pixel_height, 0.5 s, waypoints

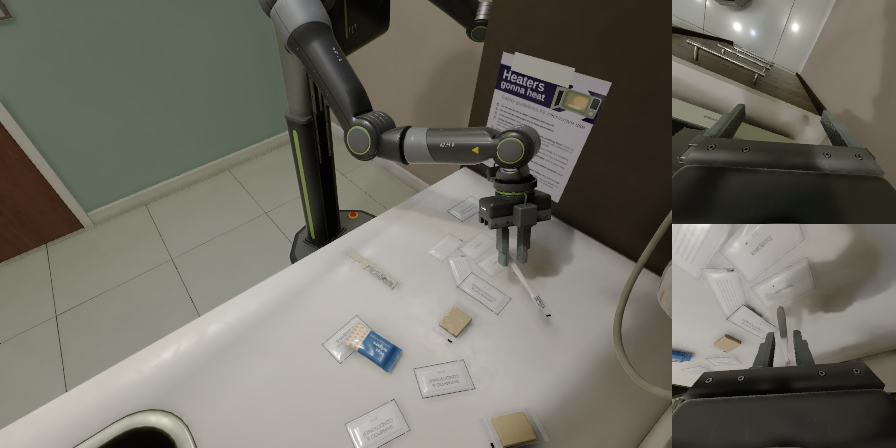R 291 551 446, 6 91 -42, 99 0 15, 25. L 681 526 1129, 0 100 0, 59 0 81, 110. Camera 616, -6 70 71, 100 8 0

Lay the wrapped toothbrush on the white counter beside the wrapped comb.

R411265065500509500498 L566077091500500500500
